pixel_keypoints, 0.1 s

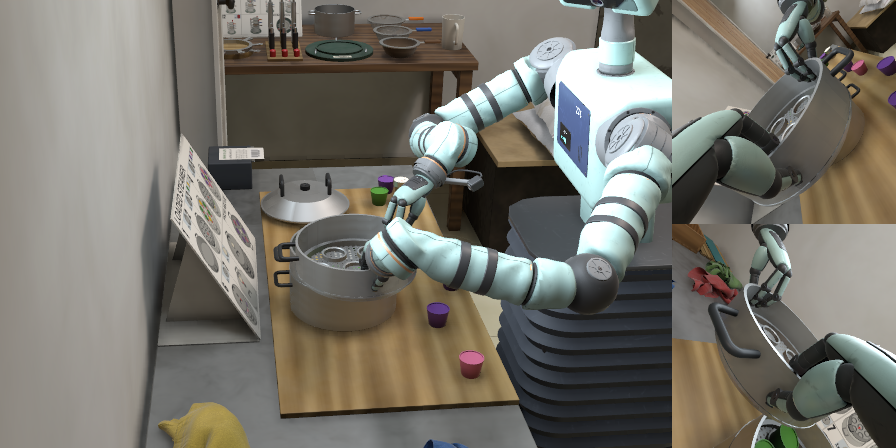R 114 22 1727, -24 94 23, -71 -1 -71, 0, tips 13 35 104, 18 44 105, 3 45 106. L 64 97 1575, -9 73 68, 27 67 -69, 0, tips 12 -34 104, 18 -43 106, 2 -44 105. Base. Camera 999, 1 -90 -44

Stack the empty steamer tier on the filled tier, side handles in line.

R573403522560495522553495522t504528484i498478488m501486492 L543485524535567524532555524t506469482i498521489m503512493
